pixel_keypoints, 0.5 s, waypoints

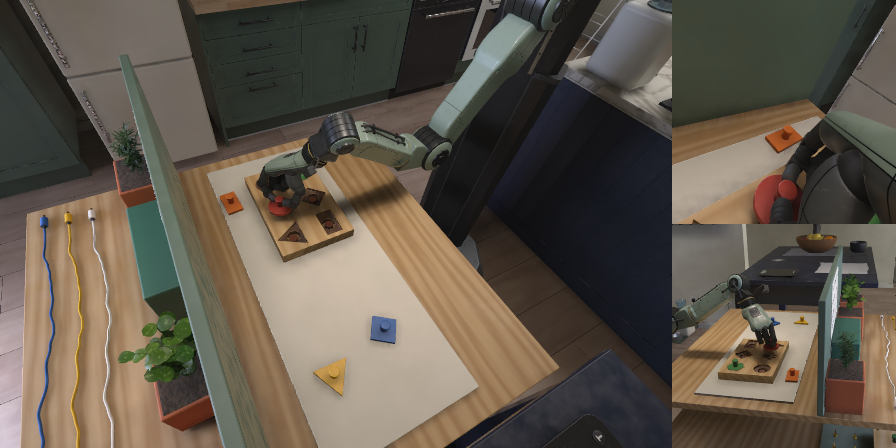R -146 -54 883, -17 78 61, -87 -41 27, 7, tips 22 36 129, 24 73 130, 8 53 78, -14 50 69. Base. Camera 748, 6 -62 -78

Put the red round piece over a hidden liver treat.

R432371584432433579426428576t501503498i501496498m500500500r500500500 B500500500
